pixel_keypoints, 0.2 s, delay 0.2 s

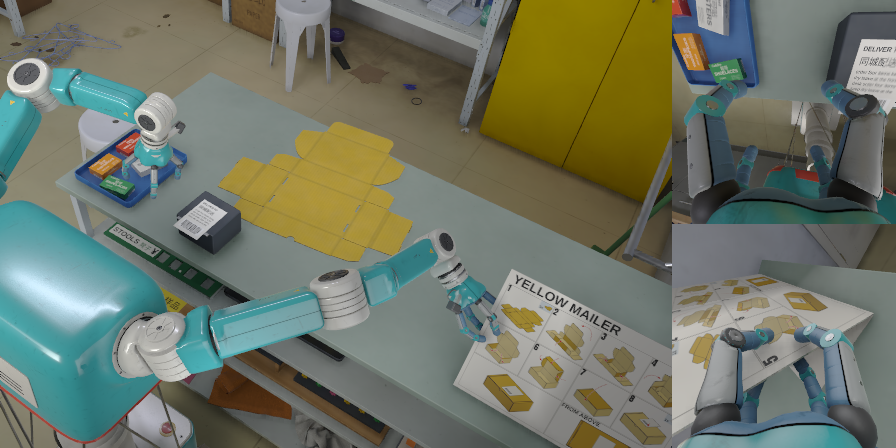R 328 226 1375, 57 82 6, -26 10 96, 34, tips 0 -24 123, 24 0 123, 0 23 123, -24 0 123. L -442 -117 1552, -26 57 78, 95 -1 32, 102, tips 0 58 123, 57 0 123, 0 -57 123, -57 0 123. Base. Camera 2072, 9 -67 -73

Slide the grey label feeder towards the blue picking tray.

R617581500655650498641648502t500500500i500500500m500501500r500500500 L319377500344427501289426499t500501501i500500500m500500500r500500500
